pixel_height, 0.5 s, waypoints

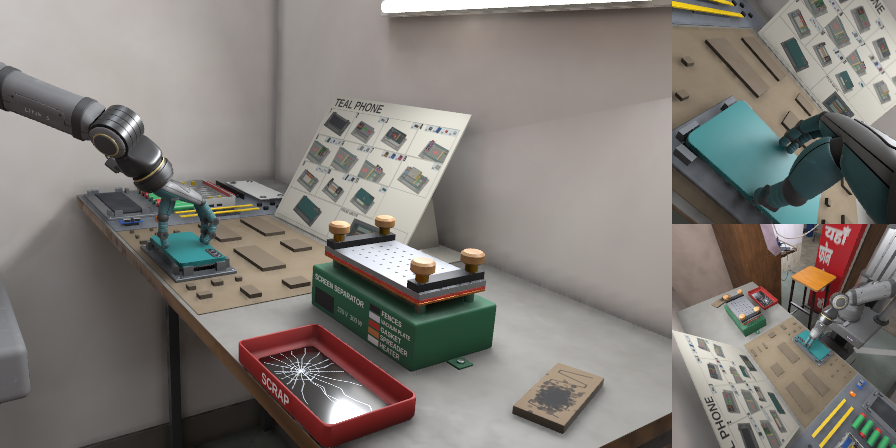R -243 315 1008, 1 100 0, 84 0 54, 54, tips 13 6 105, 17 73 105, 3 73 105. Base. Camera 353, 1 26 96, 100 -4 0

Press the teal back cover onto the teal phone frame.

R184233048500500501487t500506500i500496500m500498500 B500500500
